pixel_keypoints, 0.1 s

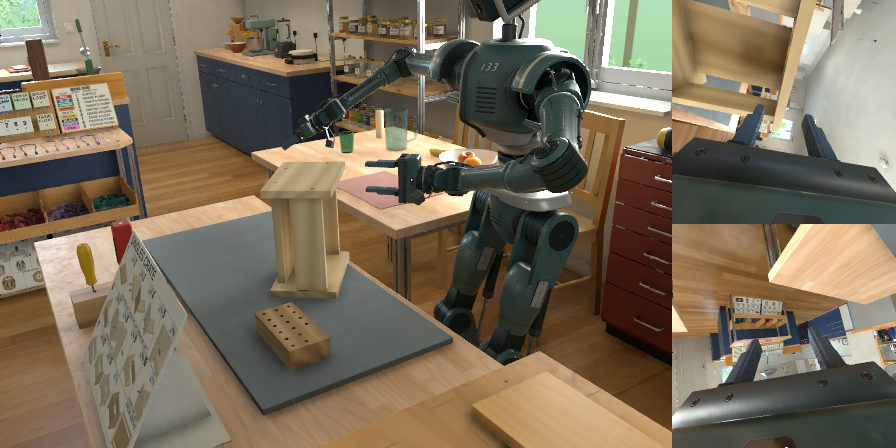R -160 -280 2154, -74 46 48, -33 37 -87, 66. L 85 -116 1513, -95 -7 31, -5 -93 -36, 53. Base. Camera 737, -5 -93 -37

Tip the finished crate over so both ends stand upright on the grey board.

R478351500 L568431507518411500519447497 B500500500
